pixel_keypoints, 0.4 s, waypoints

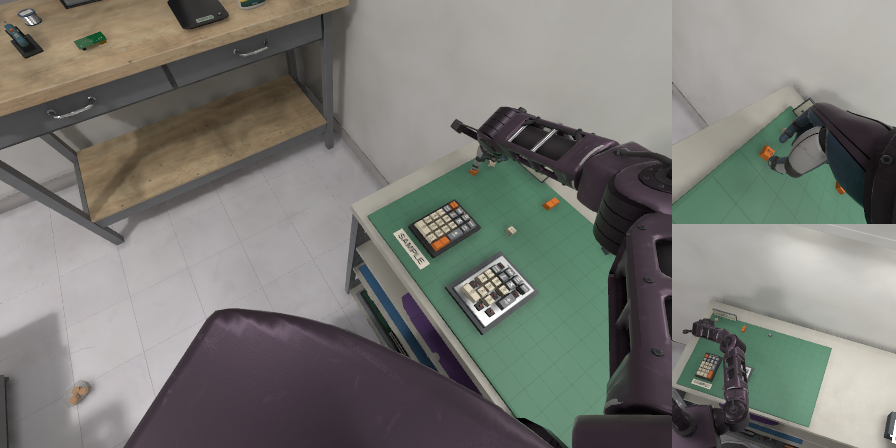R 352 -151 684, 0 46 89, 71 -62 33, 13, tips 12 22 104, 12 57 106, 5 37 62, -8 34 55, -18 33 50. Base. Camera 587, 0 -46 -89

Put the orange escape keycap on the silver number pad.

R663361533635418530640410526t500500500i500500500m500500500l500500500 B500500500
